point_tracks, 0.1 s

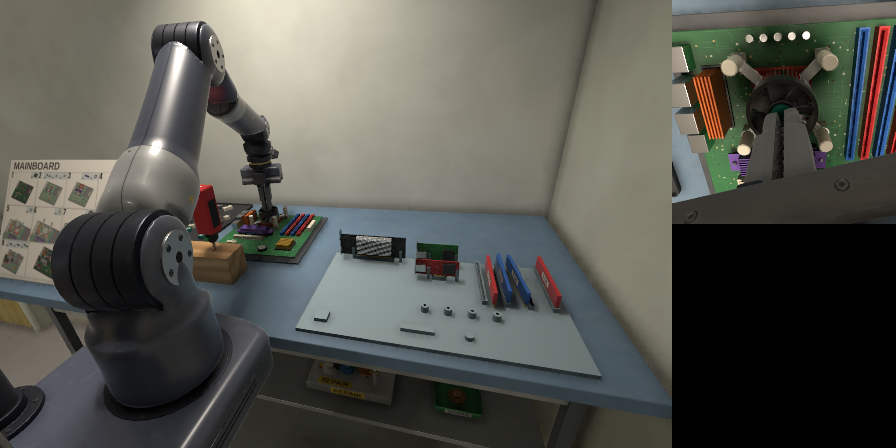R -209 -58 975, 6 90 42, 100 -5 -4, 4. Base. Camera 424, -7 -90 -42
0: (259.7, 165.1, 0.924)
1: (262.2, 204.1, 0.975)
2: (270.1, 203.6, 0.974)
base: (0.000, 0.000, 0.000)

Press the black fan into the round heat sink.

0: (259.8, 165.1, 0.924)
1: (262.8, 204.0, 0.975)
2: (269.4, 203.7, 0.974)
